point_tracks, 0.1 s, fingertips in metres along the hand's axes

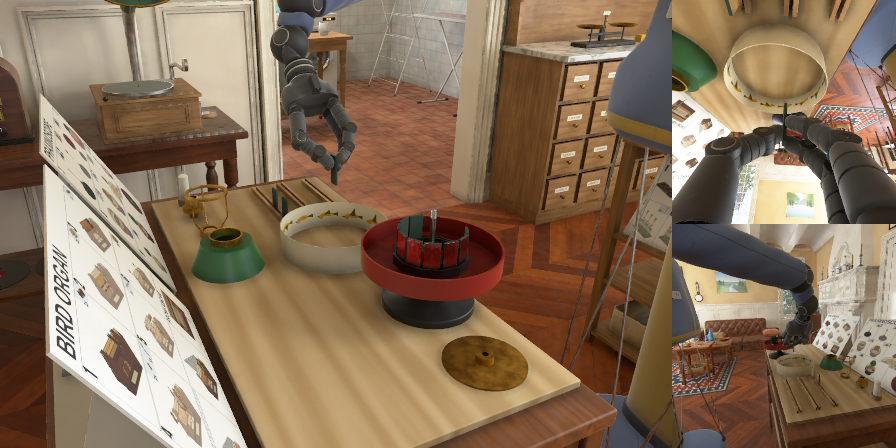R -7 -121 1036, 32 89 -31, 90 -19 40, 0, tips 0 -10 176, 15 10 177, -15 10 178. Camera 493, 0 -91 -42
0: (310.9, 103.6, 1.073)
1: (326.1, 158.2, 1.032)
2: (335.9, 156.7, 1.040)
3 thumb: (0.000, -0.010, 0.176)
4 index: (0.015, 0.010, 0.177)
5 middle: (-0.015, 0.010, 0.178)

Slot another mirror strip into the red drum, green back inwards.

0: (328.4, 105.3, 1.037)
1: (345.7, 161.1, 0.993)
2: (355.8, 159.4, 1.001)
3 thumb: (0.000, 0.018, 0.159)
4 index: (0.015, -0.012, 0.166)
5 middle: (-0.015, -0.013, 0.166)
